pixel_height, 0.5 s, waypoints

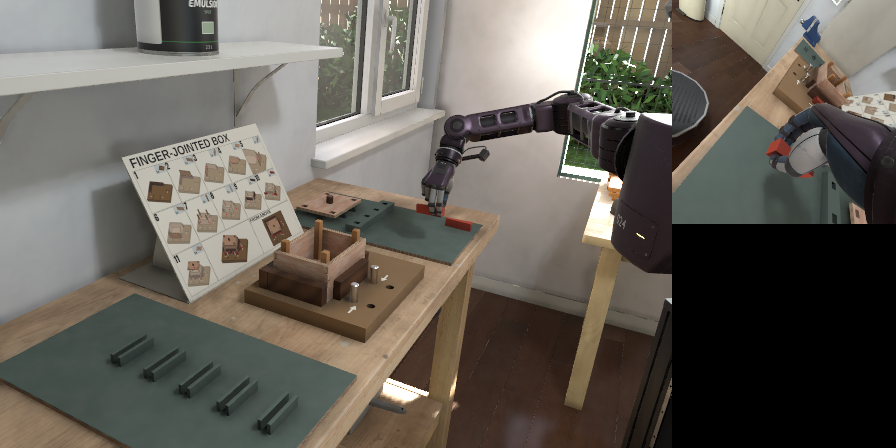R 275 453 1272, 2 100 2, -54 3 -84, 15, tips 13 26 104, 20 53 105, 5 53 105, -8 34 50, -18 33 45. Base. Camera 549, 2 37 93, 100 -5 0

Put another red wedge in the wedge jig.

R421221108507532491485t501506498i499497500m500498499r500501499l500501498 B500500500
